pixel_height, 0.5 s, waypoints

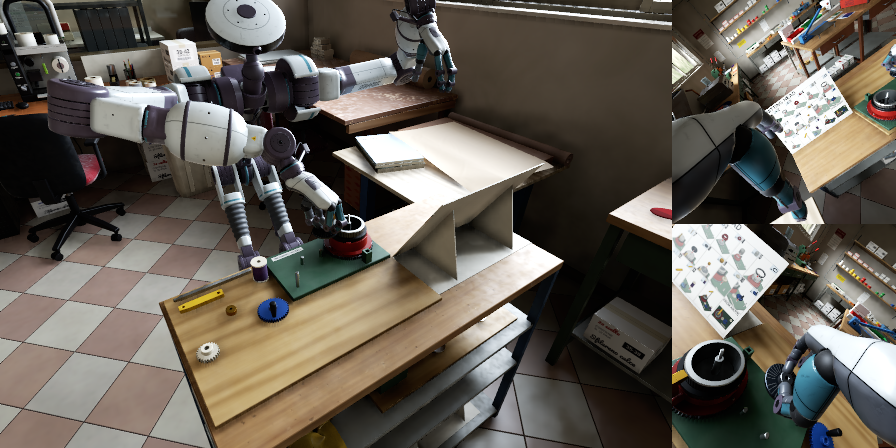R -31 596 847, 4 100 -4, 80 -6 -60, 6, tips 24 39 133, 27 76 135, 9 56 78. L 306 322 1308, 0 100 0, -49 0 87, 119, tips 21 14 152, 30 -130 154, 6 -130 154. Base. Camera 746, 0 56 83, 100 0 0

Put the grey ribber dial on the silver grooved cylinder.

R349209163500499501494t502514494i502487493m500500500 L428081423500500500500 B500500500
